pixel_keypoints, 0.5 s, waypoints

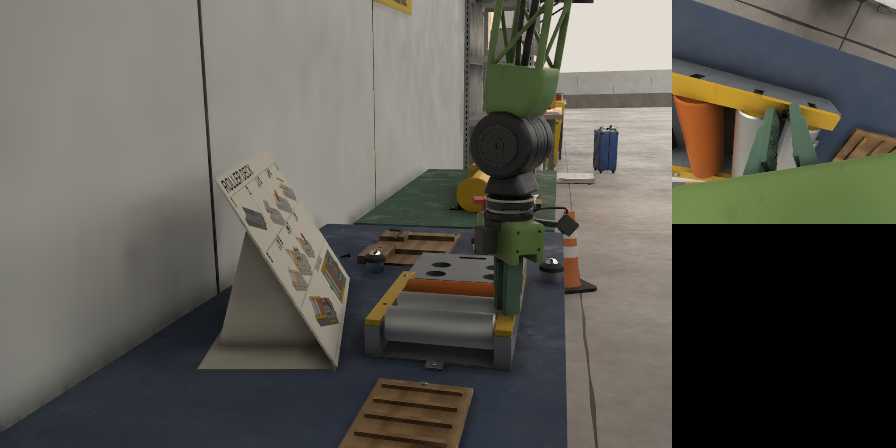R 242 127 960, 3 98 21, 21 20 -96, 16. Base. Camera 384, -3 -98 -21

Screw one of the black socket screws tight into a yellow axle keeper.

R671509500656629492681635508 B500500500
